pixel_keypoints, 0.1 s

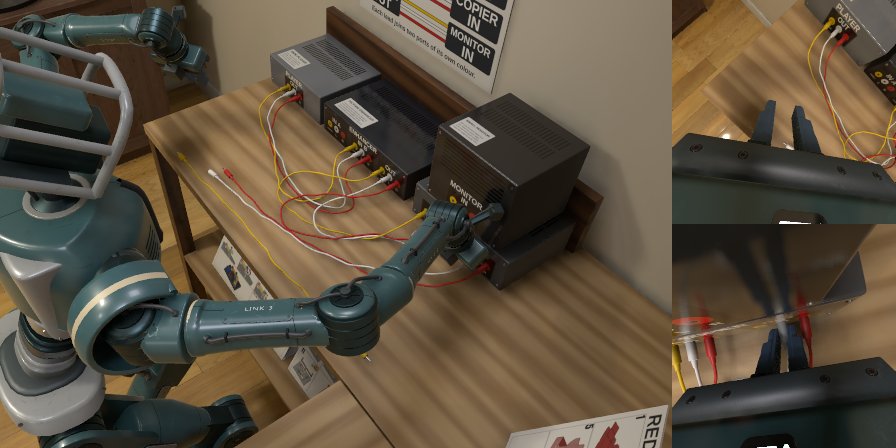R 275 72 1231, 39 38 84, 57 61 -54, 10. L -317 -334 1377, 17 24 95, 93 27 -24, 23. Base. Camera 993, 2 -68 -73

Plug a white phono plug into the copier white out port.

R619520499629547497635556502 L340241501371285501355278501 B500500500
